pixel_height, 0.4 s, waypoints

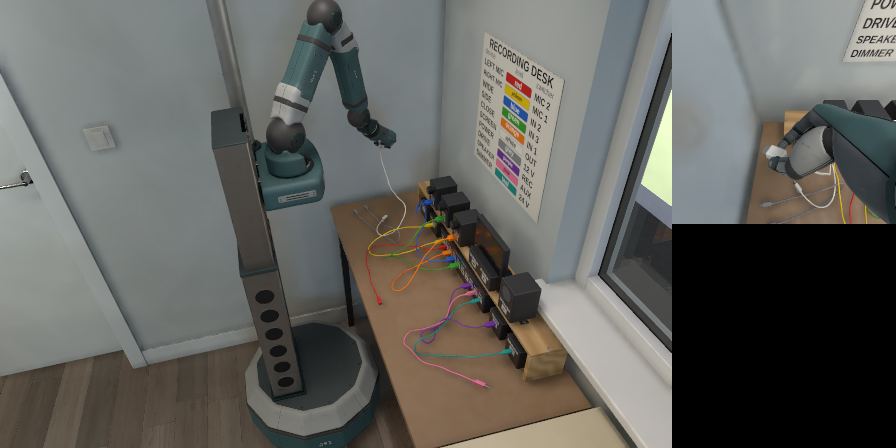R 88 901 1657, -16 77 62, 96 27 -9, 7, tips 16 33 124, 15 63 125, 7 45 63. Base. Camera 1219, -5 60 80, 100 9 0

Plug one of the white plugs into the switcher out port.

R379129376496500505493t502509497i501491498m500500500 B500500500
